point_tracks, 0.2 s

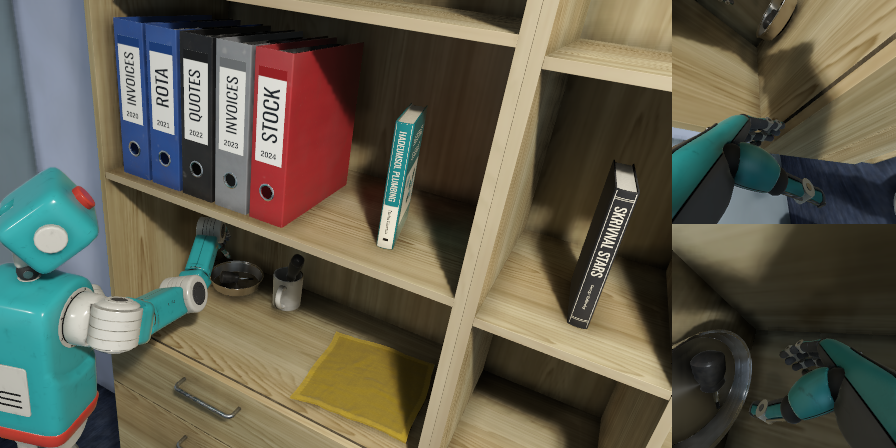R -303 69 1447, 31 66 69, -43 -54 72, 50, tips 10 1 82, 14 60 83, 3 61 83, -8 61 80, -18 60 72. L -499 260 1234, -11 89 43, -16 41 -90, 63, tips 10 8 81, 14 -69 82, 3 -70 83, -8 -70 80, -19 -69 68. Camera 849, 11 -89 -44
0: (202.5, 219.2, 1.365)
1: (227.5, 255.8, 1.422)
2: (220.3, 241.0, 1.472)
3: (0.010, 0.001, 0.082)
4: (0.014, 0.060, 0.083)
5: (0.003, 0.061, 0.083)
6: (-0.008, 0.061, 0.080)
7: (-0.018, 0.060, 0.072)
10: (116.6, 291.8, 1.182)
11: (110.5, 346.2, 1.197)
12: (129.3, 324.5, 1.271)
13: (0.010, 0.008, 0.081)
14: (0.014, -0.069, 0.082)
15: (0.003, -0.070, 0.083)
16: (-0.008, -0.070, 0.080)
17: (-0.019, -0.069, 0.068)

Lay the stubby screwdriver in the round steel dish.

done
